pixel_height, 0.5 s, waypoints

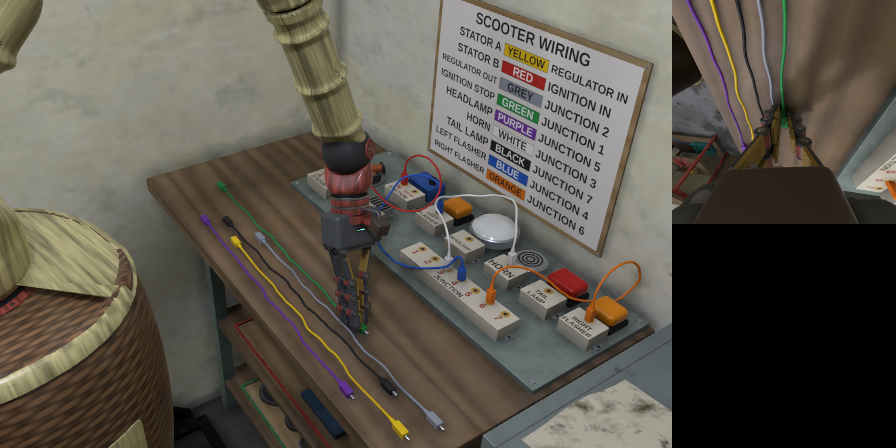R 36 782 883, 6 93 -35, 82 16 56, 11. Base. Camera 806, 0 56 83, 100 0 0

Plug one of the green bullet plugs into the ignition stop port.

R361281073516514476489 B500500500
